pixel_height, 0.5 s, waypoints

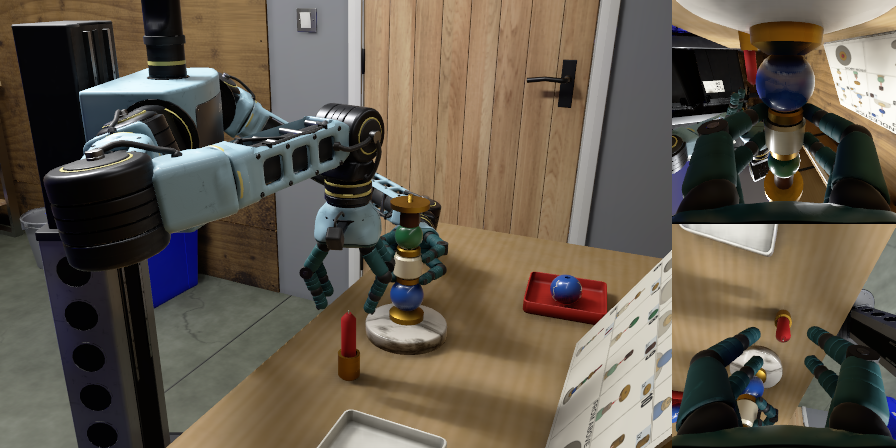R 13 369 721, 0 100 0, -98 0 21, 48, tips 18 -32 131, 19 32 131, -19 32 131, -19 -32 131. L 106 380 837, -22 0 -98, 98 0 -22, 29, tips 19 24 130, 19 -21 130, -19 -26 130, -19 27 130. Base. Camera 495, 0 35 94, 100 1 0

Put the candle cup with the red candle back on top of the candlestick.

R348321087500500500487t500508500i500491500m500492500r500508500 L407266115500500500486t500491498i500515495m500524491r500479493 B500500500
